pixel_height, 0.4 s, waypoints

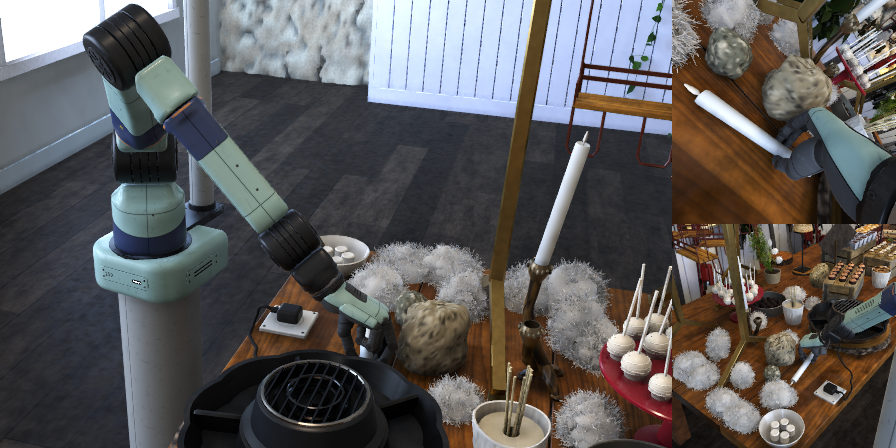R 79 730 1109, 7 99 -15, 99 -8 -7, 17, tips 15 30 124, 24 62 126, 6 62 125, -10 43 56, -22 42 51. Camera 747, 2 41 91, 100 -4 0

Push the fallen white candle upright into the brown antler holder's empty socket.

R361349035500500500486t503510497i499494498m500496498r501499501l501499501
